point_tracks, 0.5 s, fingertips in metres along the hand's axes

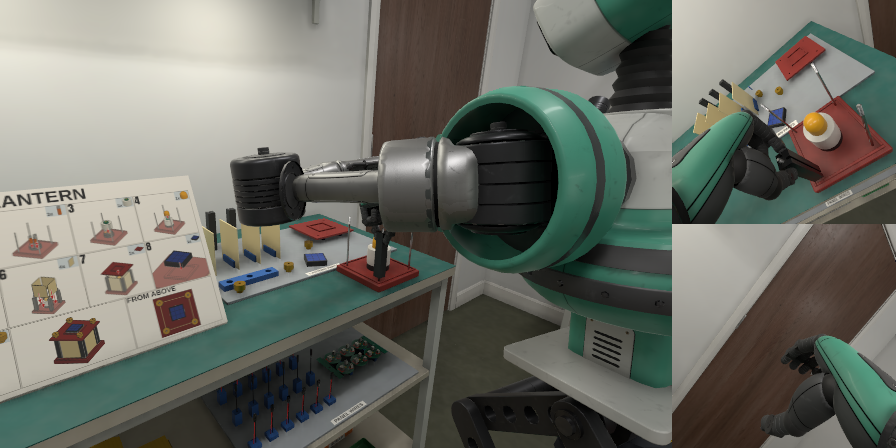R 507 -240 1097, -29 54 79, -29 -84 47, 71, tips 15 4 125, 21 90 125, 4 90 125, -12 90 122, -27 91 109. L 104 28 867, -4 94 33, 64 28 -72, 5, tips 15 -33 124, 15 -61 125, 7 -45 63, -10 -43 56, -22 -42 51. Base. Camera 416, 4 -95 -30
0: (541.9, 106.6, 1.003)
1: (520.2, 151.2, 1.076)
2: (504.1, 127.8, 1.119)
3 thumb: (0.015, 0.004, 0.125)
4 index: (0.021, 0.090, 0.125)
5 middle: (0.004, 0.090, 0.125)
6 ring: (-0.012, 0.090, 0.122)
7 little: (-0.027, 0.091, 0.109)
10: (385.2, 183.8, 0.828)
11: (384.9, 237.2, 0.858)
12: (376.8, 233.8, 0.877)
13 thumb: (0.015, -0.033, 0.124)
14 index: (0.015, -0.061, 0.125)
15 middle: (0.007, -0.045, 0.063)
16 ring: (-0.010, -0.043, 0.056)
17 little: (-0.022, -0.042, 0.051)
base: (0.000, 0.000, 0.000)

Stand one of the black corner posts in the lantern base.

0: (541.9, 106.7, 1.003)
1: (520.2, 151.3, 1.076)
2: (504.1, 127.9, 1.119)
3 thumb: (0.015, 0.005, 0.124)
5 middle: (0.004, 0.091, 0.125)
7 little: (-0.028, 0.093, 0.108)
10: (385.0, 184.9, 0.829)
11: (383.8, 237.8, 0.862)
12: (377.4, 235.1, 0.876)
13 thumb: (0.018, -0.059, 0.112)
14 index: (0.021, -0.034, 0.113)
16 ring: (-0.010, -0.044, 0.055)
17 little: (-0.021, -0.041, 0.051)
